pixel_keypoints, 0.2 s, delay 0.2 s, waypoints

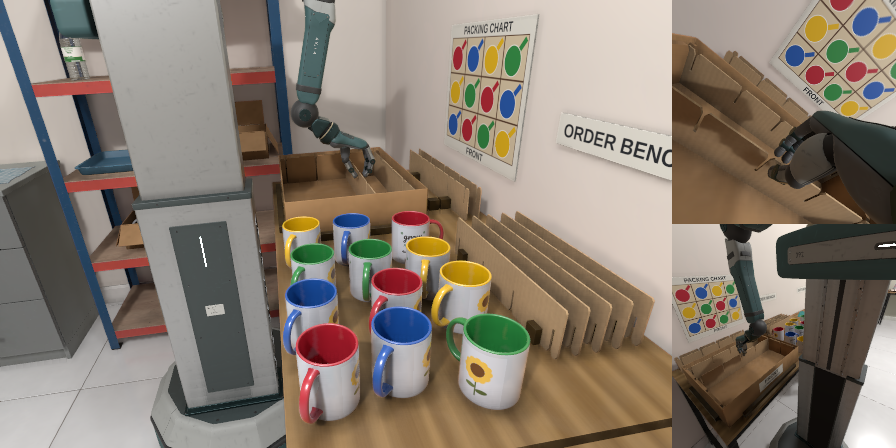R 70 -153 1188, 22 87 44, 97 -23 -4, 14, tips 15 32 125, 21 61 126, 4 62 126. Base. Camera 442, -5 -91 -41

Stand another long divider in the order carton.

R521335482522399482536394482t500498500i500502500m500502500
